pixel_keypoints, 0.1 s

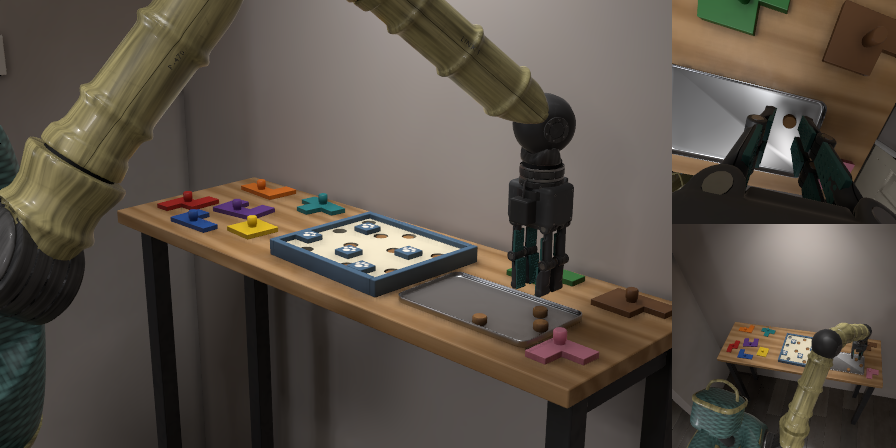R 297 79 1465, 2 95 31, 64 23 -73, 32. Base. Camera 597, -1 -95 -31

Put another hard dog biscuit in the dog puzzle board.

R706463496689573496716587496 B500500500
